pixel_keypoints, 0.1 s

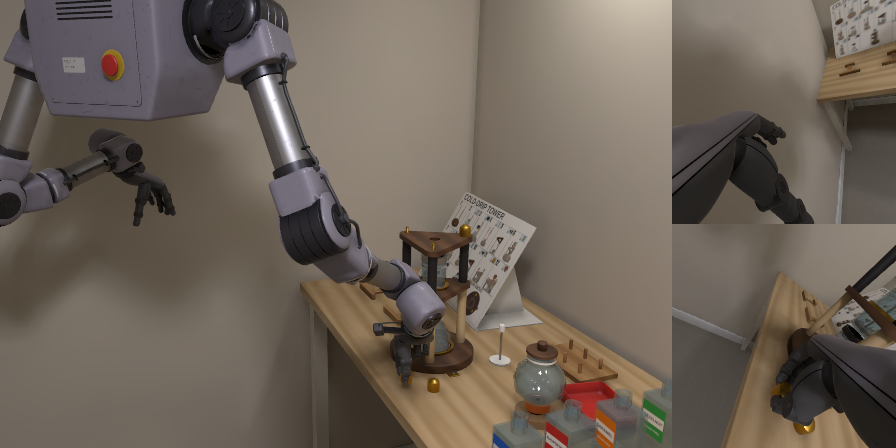R 145 317 1338, 1 96 27, -2 -27 96, 17, tips 16 33 124, 22 63 124, 5 66 125, -12 43 55, -28 40 51. L -465 -20 1614, 2 96 27, -47 25 -85, 96, tips 15 12 123, 26 -105 124, 5 -106 125, -16 -106 122, -40 -102 103. Base. Camera 706, -1 -96 -27

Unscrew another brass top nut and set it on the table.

R568653504567735509566727498t500513496i500497499m500491496r500499500l500499501 L314418500
